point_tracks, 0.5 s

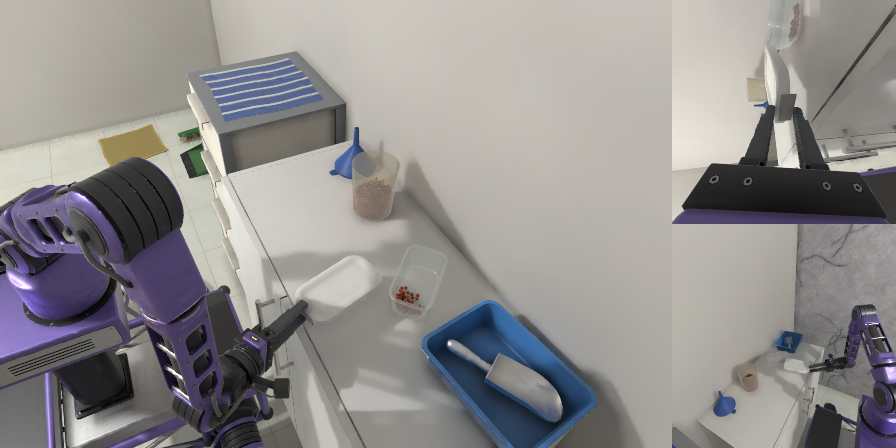R -68 168 879, 55 -41 73, -15 81 57, 27. Camera 799, 1 -71 -70
0: (255.9, 351.7, 0.792)
1: (300.1, 303.7, 0.866)
2: (297.6, 321.1, 0.893)

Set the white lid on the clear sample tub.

0: (329.2, 344.9, 0.767)
1: (353.7, 295.2, 0.856)
2: (352.9, 303.3, 0.867)
